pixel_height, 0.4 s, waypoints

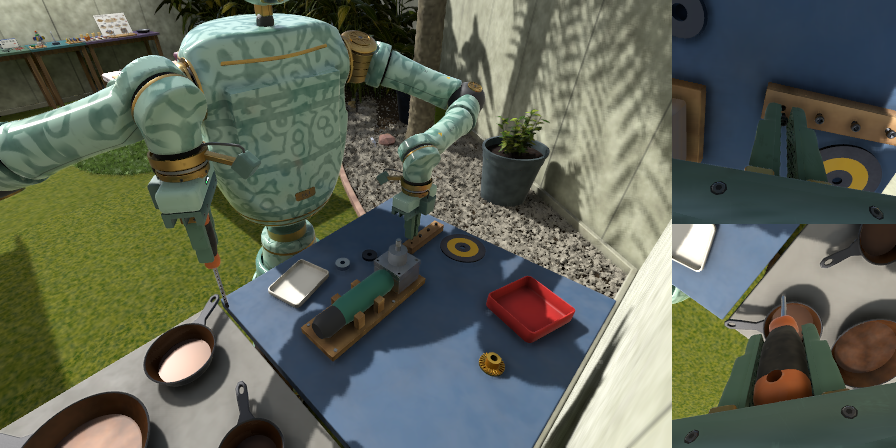R -205 315 395, -2 100 -1, 14 -1 -99, 30. L 162 533 692, 0 100 0, 73 0 68, 7. Base. Camera 585, -3 58 81, 100 5 0

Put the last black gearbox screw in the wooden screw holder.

R206245271500500500470 L410235041500500500493 B500500500
